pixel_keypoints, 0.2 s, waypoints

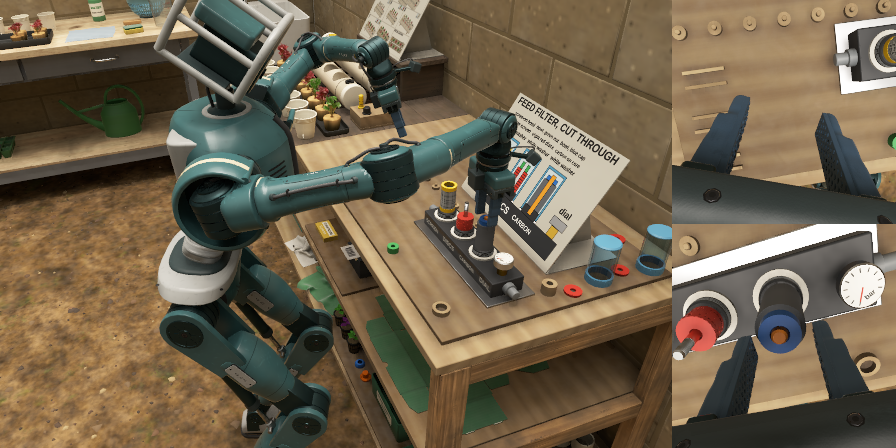R 326 -20 1213, 5 83 56, 28 52 -80, 43. L 168 -250 1445, 38 77 51, -3 56 -83, 51. Base. Camera 834, -4 -83 -55

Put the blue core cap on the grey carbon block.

R645404465635468468648491466 L548293500 B500500500
